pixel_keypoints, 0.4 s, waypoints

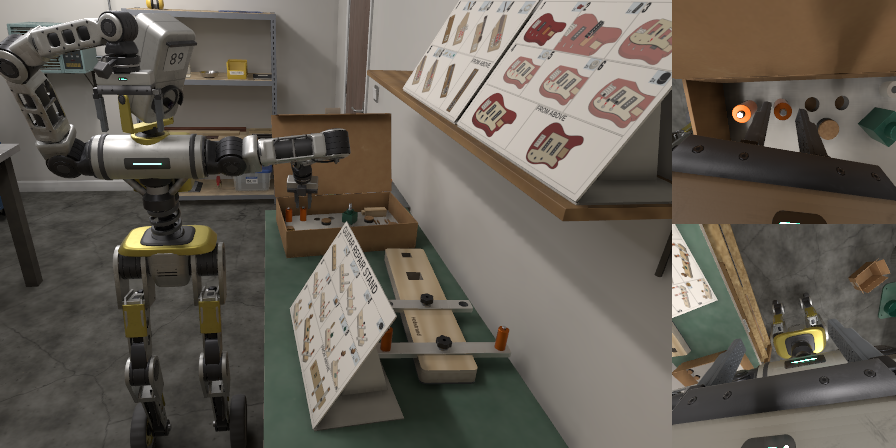R -461 -222 1080, -4 91 42, -99 2 -14, 110. L -123 -74 1800, -2 73 68, 100 5 -2, 34. Base. Camera 783, 4 -91 -42

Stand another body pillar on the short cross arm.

R289271500 L466443507474481507460480507 B500500500
